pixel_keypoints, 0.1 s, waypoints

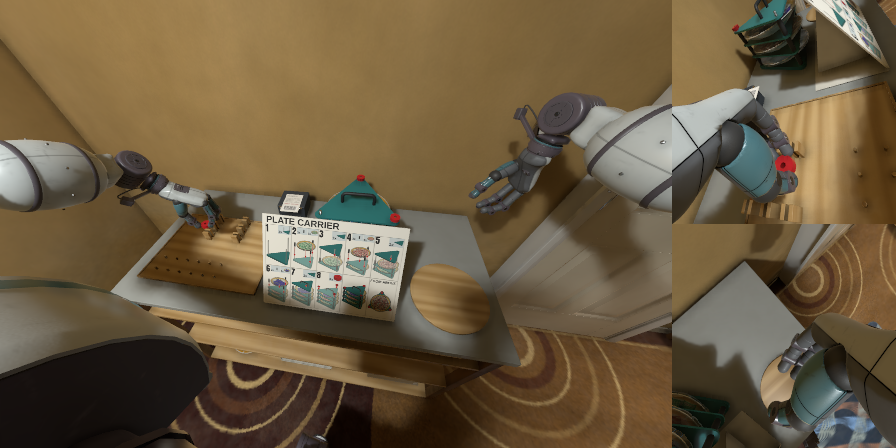R 422 -71 654, -71 55 44, 70 47 54, 44, tips 22 26 153, 30 90 154, 6 90 154. L -467 -5 800, 0 71 71, -96 20 -20, 22, tips 21 -33 153, 30 -74 155, 5 -77 154. Base. Head 22 46. Camera 708, 0 -70 -72

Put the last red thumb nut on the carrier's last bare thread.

R687422501637452497646471504t500500500i500500500m500501500 L379444468388487473396485470t501488497i500508497m500504498 B500499500 E498500
